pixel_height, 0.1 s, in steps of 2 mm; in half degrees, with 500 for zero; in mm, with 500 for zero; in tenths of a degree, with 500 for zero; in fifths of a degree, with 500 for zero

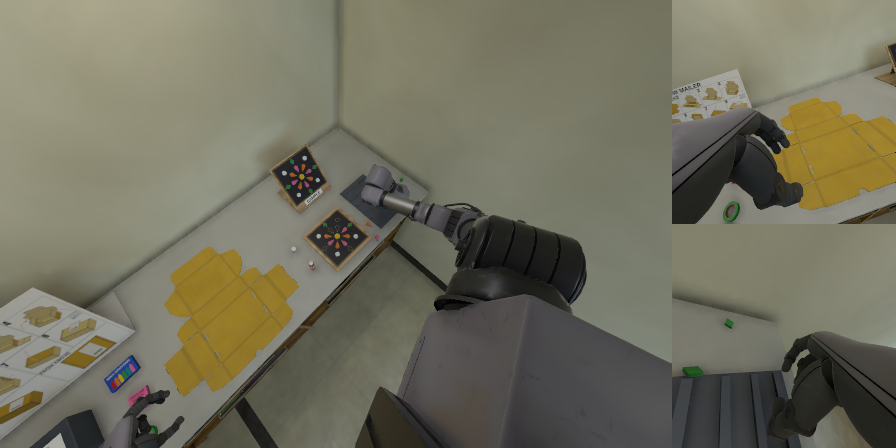R 249 829 503, 0 100 0, 99 0 11, 22, tips 16 21 109, 23 72 110, 5 44 74, -11 40 66, -27 38 59. L -383 647 -166, 23 94 26, 76 -1 -64, 50, tips 15 -14 124, 23 -79 125, 5 -79 125, -11 -41 66, -27 -38 59. Base. Head -60 65. Camera 1660, 0 90 43, 100 0 0

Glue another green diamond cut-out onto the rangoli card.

R399195414500506500501t500500500i500501500m500500500r500500499l500500499 L168409506500500500500t500500500i500501500m500499500r500500499l500500500 B500500500
